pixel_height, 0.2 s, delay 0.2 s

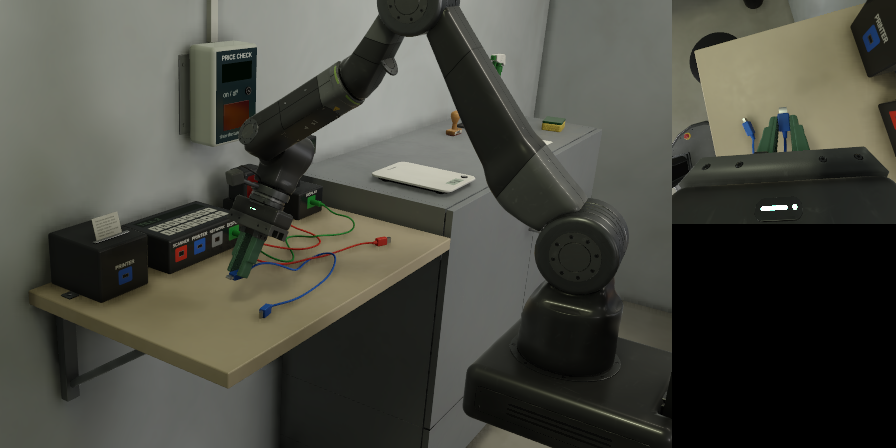R -140 550 1307, -33 88 -34, -72 -1 69, 16. Camera 616, 2 33 94, 100 -5 0

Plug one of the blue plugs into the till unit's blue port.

R237257073500535500491
